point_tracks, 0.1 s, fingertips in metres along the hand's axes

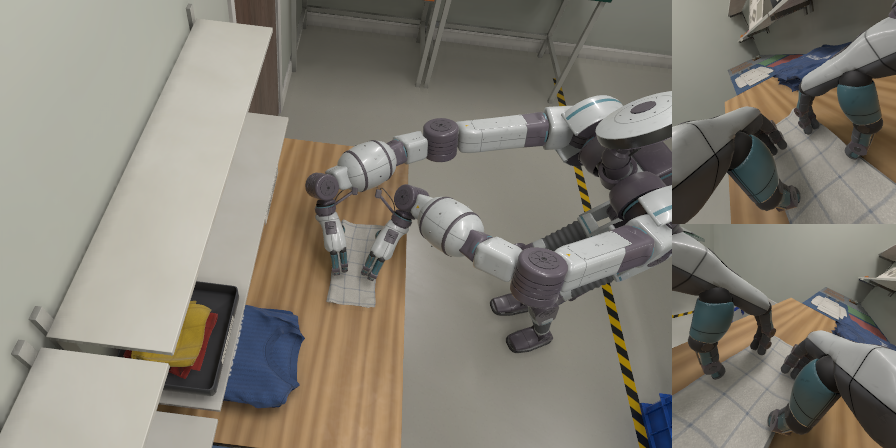R 14 108 1628, 12 61 79, 8 78 -62, 67, tips 21 14 153, 30 102 154, 6 102 154. L 113 122 1623, -27 55 79, 32 -72 61, 67, tips 21 -14 153, 30 -101 154, 5 -102 154. Base. Camera 2194, 7 -58 -81
0: (334.9, 234.5, 1.534)
1: (338.3, 245.4, 1.655)
2: (340.6, 267.6, 1.602)
3 thumb: (0.021, 0.014, 0.153)
4 index: (0.030, 0.102, 0.154)
5 middle: (0.006, 0.102, 0.154)
10: (382.9, 241.5, 1.528)
11: (373.7, 250.6, 1.650)
12: (366.2, 271.4, 1.596)
13 thumb: (0.021, -0.014, 0.153)
14 index: (0.030, -0.101, 0.154)
15 middle: (0.005, -0.102, 0.154)
base: (0.000, 0.000, 0.000)

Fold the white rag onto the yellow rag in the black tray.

0: (334.9, 235.8, 1.539)
1: (338.1, 246.3, 1.660)
2: (340.4, 268.5, 1.607)
4 index: (0.030, 0.101, 0.154)
10: (382.6, 242.6, 1.533)
11: (373.5, 251.6, 1.655)
12: (366.0, 272.3, 1.601)
14 index: (0.030, -0.102, 0.154)
15 middle: (0.005, -0.101, 0.154)
